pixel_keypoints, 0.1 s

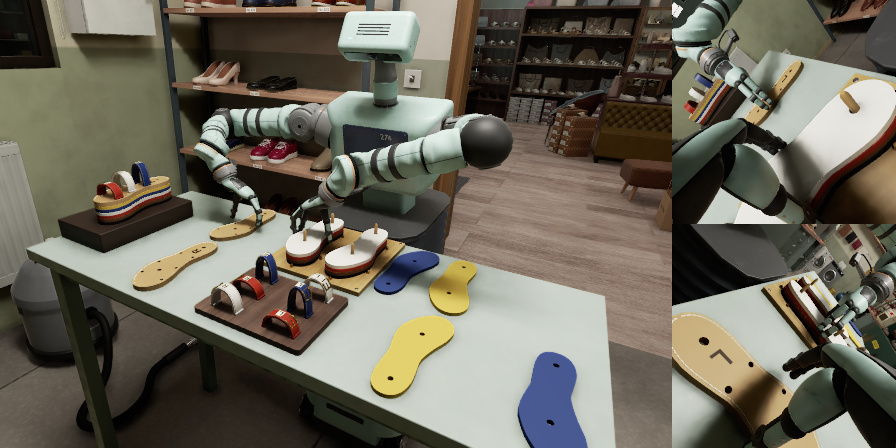R -246 -16 1138, -4 93 36, 88 21 -43, 80, tips 13 -7 104, 17 86 105, 3 86 105. L -56 24 1020, -6 93 37, 86 24 -45, 79, tips 12 7 104, 18 -82 106, 3 -86 106. Base. Camera 473, 3 -92 -40

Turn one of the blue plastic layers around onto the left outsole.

R408426500395484500424495500t500500500i500500500m500500500 L478440498495519496459503500t500499500i500496499m500500500 B500500500
